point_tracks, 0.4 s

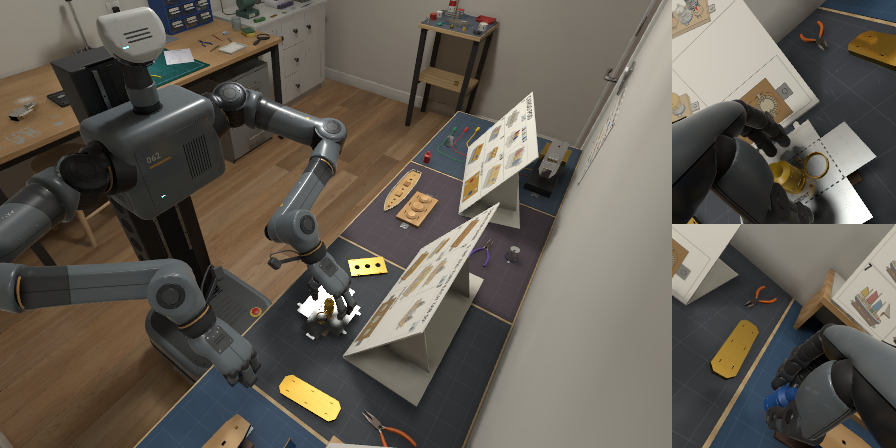R -184 283 755, -3 73 69, 82 41 -40, 16, tips 16 28 123, 25 61 125, 6 61 125, -14 42 57. L -17 198 961, -4 72 70, -82 -42 39, 66, tips 17 -6 124, 27 -88 125, 6 -88 125, -13 -40 66. Base. Camera 1658, 3 -72 -70
0: (230.5, 336.2, 0.673)
1: (233.5, 363.5, 0.763)
2: (247.0, 373.8, 0.748)
3: (0.016, 0.028, 0.123)
4: (0.025, 0.061, 0.125)
5: (0.006, 0.061, 0.125)
6: (-0.014, 0.042, 0.057)
10: (329.2, 272.6, 0.877)
11: (314.0, 294.7, 0.977)
12: (342.3, 311.9, 0.944)
13: (0.017, -0.006, 0.124)
14: (0.027, -0.088, 0.125)
15: (0.006, -0.088, 0.125)
16: (-0.013, -0.040, 0.066)
base: (0.000, 0.000, 0.000)

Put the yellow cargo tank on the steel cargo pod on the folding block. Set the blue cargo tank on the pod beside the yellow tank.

0: (246.2, 322.8, 0.693)
1: (250.0, 353.0, 0.780)
2: (257.9, 358.8, 0.771)
3: (0.017, 0.038, 0.120)
4: (0.024, 0.056, 0.123)
5: (0.006, 0.057, 0.122)
6: (-0.013, 0.042, 0.057)
10: (330.8, 261.8, 0.858)
11: (315.0, 285.5, 0.958)
12: (344.1, 302.7, 0.925)
13: (0.016, -0.006, 0.124)
